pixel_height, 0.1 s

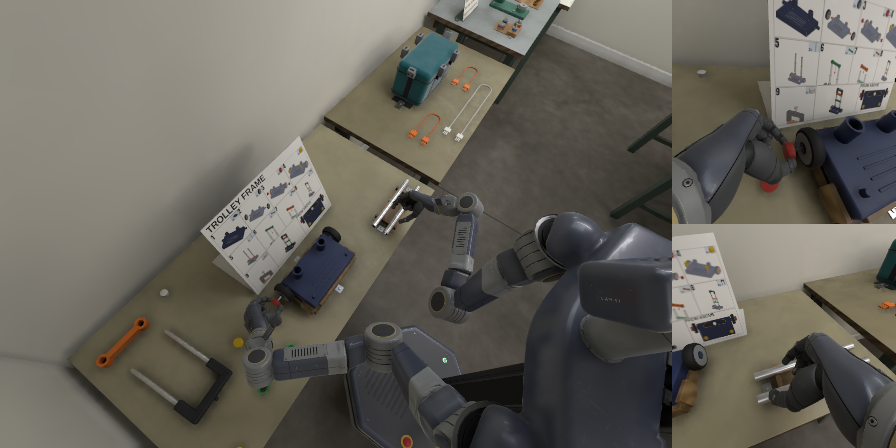R 310 925 581, -60 77 -23, -35 0 94, 28, tips 15 17 125, 15 76 125, 6 43 74, -10 40 66, -21 39 60. L -86 967 265, 47 70 54, 81 -9 -58, 12, tips 15 -28 124, 15 -66 125, 6 -45 62, -10 -43 56, -22 -42 51. Base. Camera 1016, 9 87 49, 99 -10 0

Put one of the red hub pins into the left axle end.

R397212091500500500499t500500500i500500500m500500500r500500500l500500500 L275301049500500500488t504468487i506532486r500501500l500500500 B500500500
